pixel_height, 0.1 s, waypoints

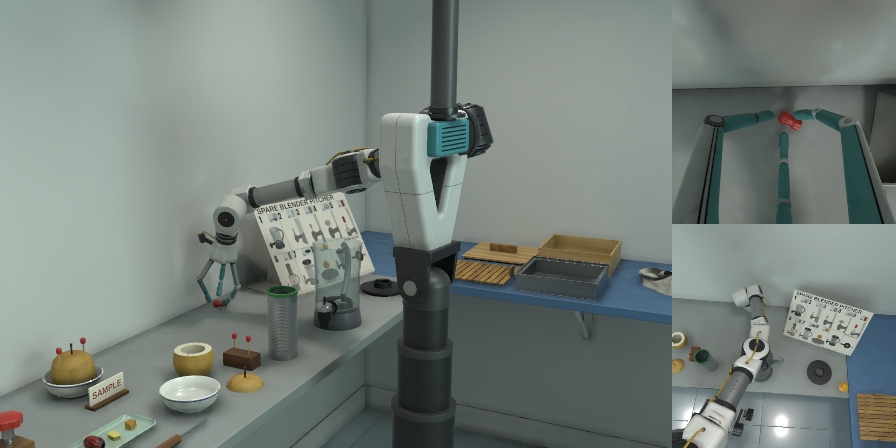R -346 683 2165, -19 93 32, 86 0 51, 35, tips 0 -24 200, 21 12 200, -20 12 200. Base. Camera 716, 0 21 98, 100 0 0

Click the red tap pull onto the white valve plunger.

R216301019500500500488t500503500i496497499m504498499 B500500500
